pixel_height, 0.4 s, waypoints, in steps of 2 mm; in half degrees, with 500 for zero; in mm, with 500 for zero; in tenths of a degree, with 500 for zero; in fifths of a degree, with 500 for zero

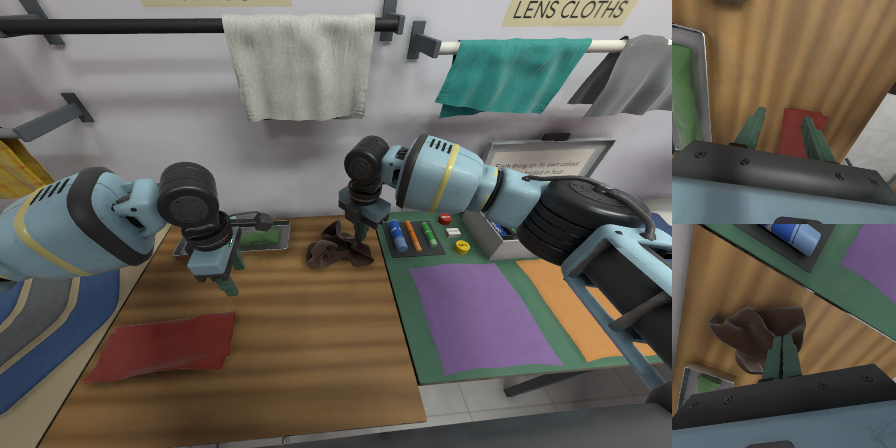R 62 425 386, 1 100 0, 71 -1 -70, 2. L -204 403 249, -1 100 -1, 8 -1 -100, 50. Base. Head -5 45. Camera 1314, 0 71 71, 100 0 0

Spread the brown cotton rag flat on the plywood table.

R361225466500470500498 L234276455500500500500
